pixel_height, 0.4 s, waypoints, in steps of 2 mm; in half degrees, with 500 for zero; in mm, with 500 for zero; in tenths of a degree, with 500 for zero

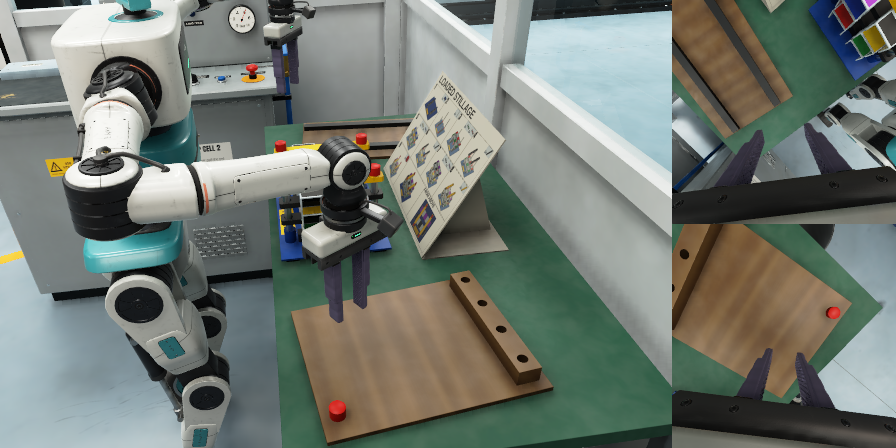R -3 602 682, 0 100 1, -78 1 -63, 39. L -151 501 1480, 0 100 0, -38 0 -92, 68. Base. Camera 1539, -2 55 84, 100 4 0

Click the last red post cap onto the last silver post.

R335389443500493500500 L287083519500500500500 B500500500
